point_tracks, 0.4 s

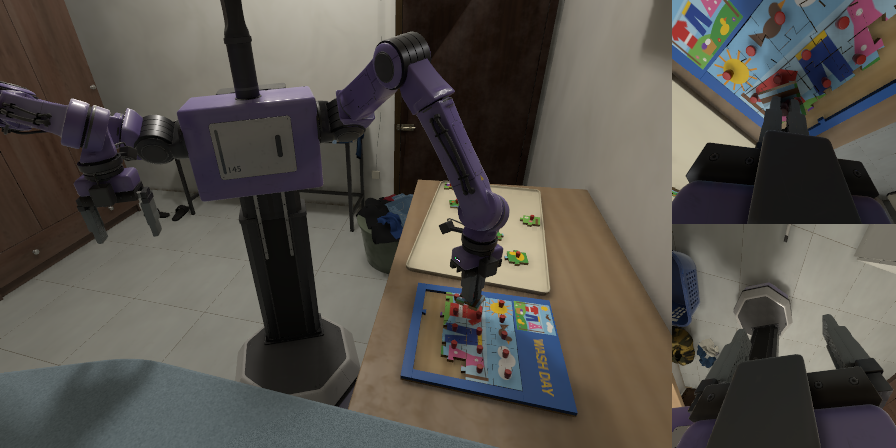R -410 15 736, 7 86 50, -99 13 -9, 94. L 302 154 832, 7 86 50, -93 24 -28, 11. Base. Camera 649, -7 -86 -50
0: (104.7, 174.3, 0.676)
1: (157.5, 226.8, 0.742)
2: (97.6, 234.6, 0.731)
10: (476.8, 247.4, 0.772)
11: (464.6, 293.9, 0.828)
12: (476.0, 289.9, 0.837)
base: (0.000, 0.000, 0.000)

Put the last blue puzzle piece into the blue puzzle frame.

0: (104.5, 174.4, 0.676)
1: (157.3, 226.8, 0.742)
2: (97.4, 234.7, 0.731)
10: (465.0, 280.2, 0.690)
11: (453.8, 325.8, 0.754)
12: (464.2, 327.9, 0.747)
